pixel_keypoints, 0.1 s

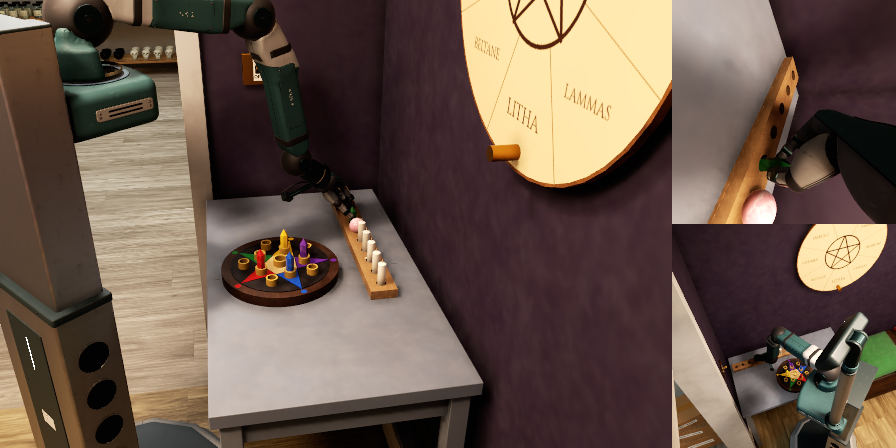R 40 -31 1642, 59 78 22, 22 -42 88, 4, tips 15 33 125, 15 60 126, 7 45 65. Base. Camera 782, 1 -89 -46

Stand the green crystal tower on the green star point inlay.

R487428500514483502515479498t500508498i501492498m500499500 B500500500
